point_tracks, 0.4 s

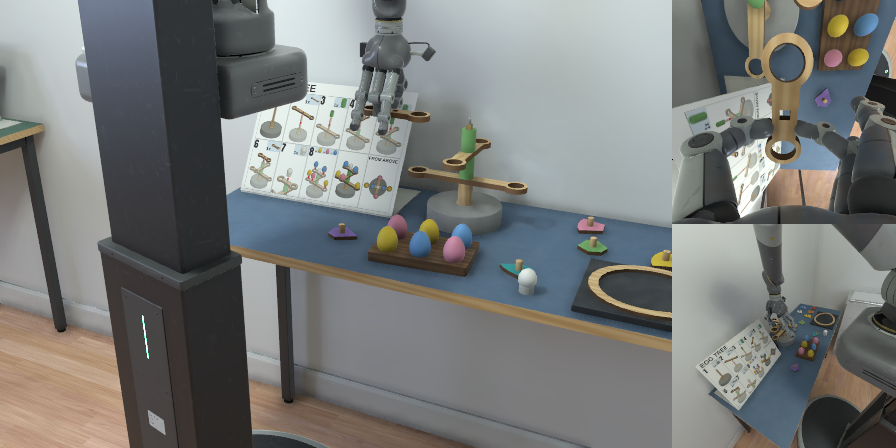R 114 -244 1626, 1 92 40, -45 36 -82, 24, tips 0 -25 157, 30 95 176, 0 23 159, -30 106 172. Base. Camera 668, -1 -92 -39
0: (387.3, 58.1, 1.578)
1: (390.3, 110.4, 1.644)
2: (382.4, 115.1, 1.608)
3: (0.000, -0.025, 0.157)
4: (0.030, 0.095, 0.176)
5: (0.000, 0.023, 0.159)
6: (-0.030, 0.106, 0.172)
base: (0.000, 0.000, 0.000)

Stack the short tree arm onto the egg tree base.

0: (430.4, 48.0, 1.548)
1: (430.8, 102.6, 1.607)
2: (425.7, 105.5, 1.584)
3: (0.000, -0.017, 0.154)
5: (0.000, 0.009, 0.153)
6: (-0.030, 0.109, 0.170)
